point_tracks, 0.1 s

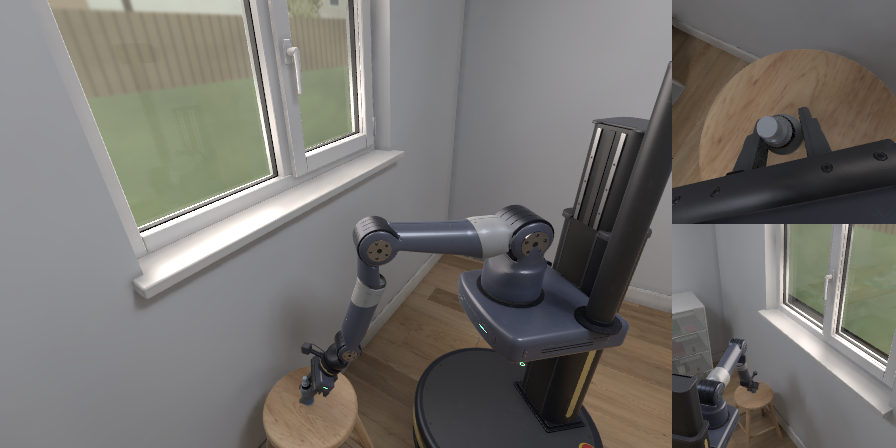R -96 508 996, -58 76 30, -11 -44 89, 35. Camera 1395, -8 -89 -45
0: (325.8, 367.0, 0.959)
1: (303.2, 400.3, 0.971)
2: (302.7, 383.9, 1.020)

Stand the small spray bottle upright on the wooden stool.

0: (325.9, 368.7, 0.961)
1: (303.4, 401.1, 0.975)
2: (302.9, 386.1, 1.020)
